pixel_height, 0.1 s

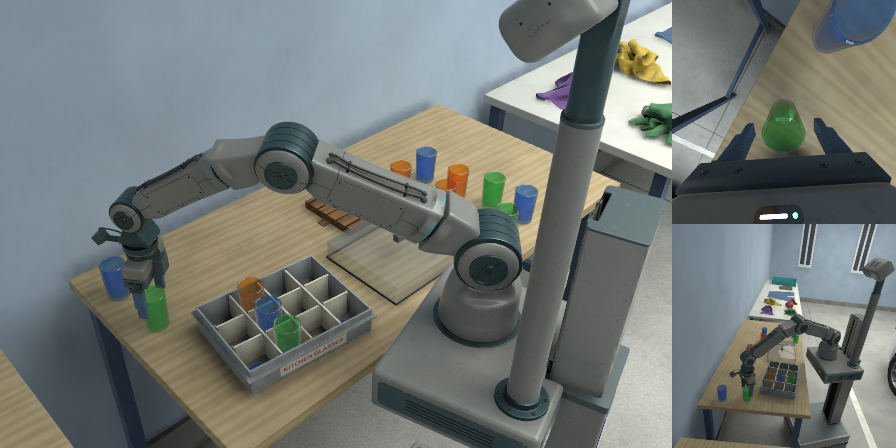R -391 998 1107, 0 100 0, 16 0 99, 84. Base. Camera 1076, -1 59 81, 100 1 0

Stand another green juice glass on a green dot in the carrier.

R151297078500500500465 B500500500
